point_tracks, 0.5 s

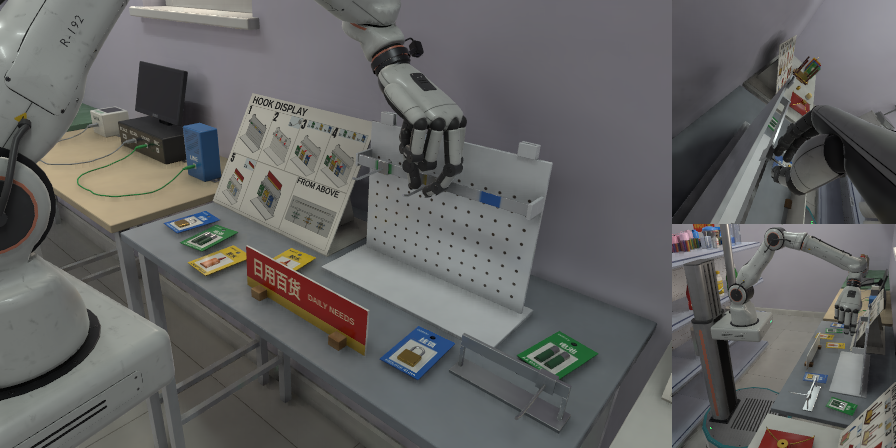R 151 -72 885, -6 92 40, 69 32 -65, 16, tips 21 48 177, 33 85 178, 9 85 178, -14 56 89, -31 56 82. Base. Camera 542, 1 -90 -43
0: (432.7, 110.1, 0.837)
1: (415.2, 177.9, 0.896)
2: (432.1, 183.5, 0.873)
3: (0.021, 0.048, 0.177)
4: (0.033, 0.085, 0.178)
5: (0.009, 0.085, 0.178)
6: (-0.014, 0.056, 0.089)
7: (-0.031, 0.056, 0.082)
base: (0.000, 0.000, 0.000)

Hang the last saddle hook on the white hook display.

0: (433.8, 102.0, 0.832)
1: (416.1, 170.7, 0.891)
2: (433.2, 176.2, 0.867)
3: (0.022, 0.047, 0.177)
6: (-0.014, 0.057, 0.093)
7: (-0.030, 0.055, 0.085)
